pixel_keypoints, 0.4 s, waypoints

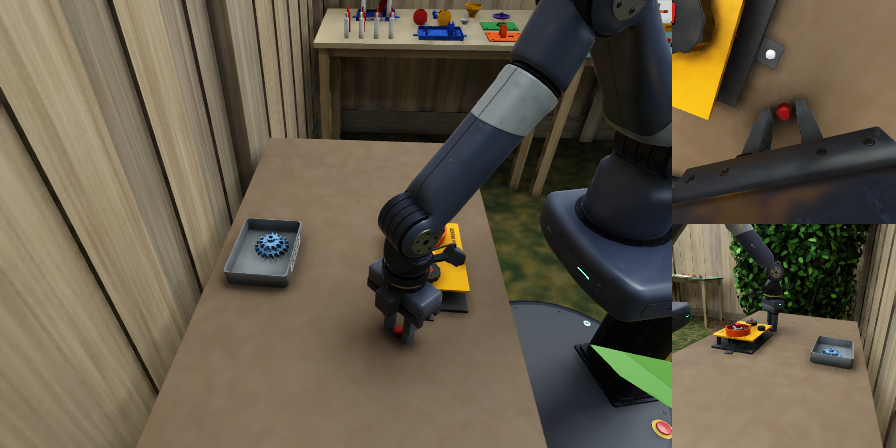R 104 173 729, 2 77 64, 63 49 -60, 30. Base. Camera 617, -2 -77 -64

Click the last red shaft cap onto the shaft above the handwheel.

R567580501557649489566660514 B500500500
